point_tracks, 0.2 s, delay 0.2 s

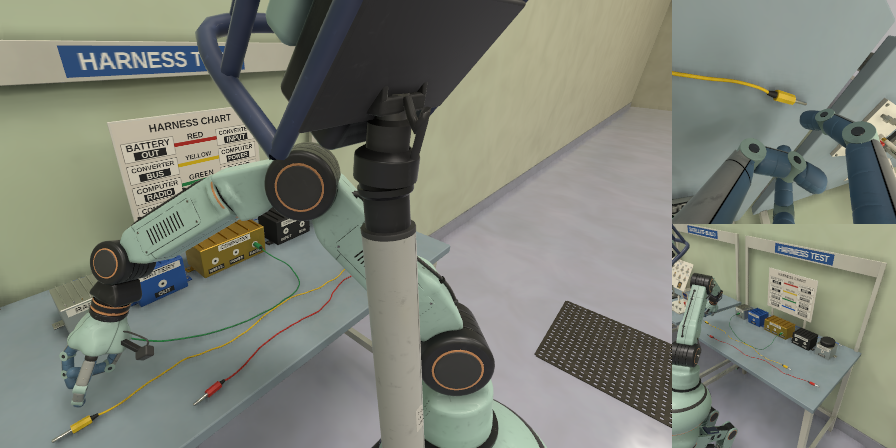R -450 294 635, -35 93 13, -62 -13 -77, 38, tips 0 28 102, 23 13 147, -23 13 147. Base. Camera 638, 2 -89 -46
0: (102.9, 327.5, 0.619)
1: (103.2, 383.2, 0.657)
2: (65.2, 390.6, 0.612)
3: (0.000, 0.028, 0.102)
4: (0.023, 0.013, 0.147)
5: (-0.023, 0.013, 0.147)
base: (0.000, 0.000, 0.000)

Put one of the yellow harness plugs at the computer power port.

0: (102.9, 337.6, 0.617)
1: (104.2, 393.5, 0.654)
2: (66.1, 402.8, 0.608)
5: (-0.024, 0.014, 0.146)
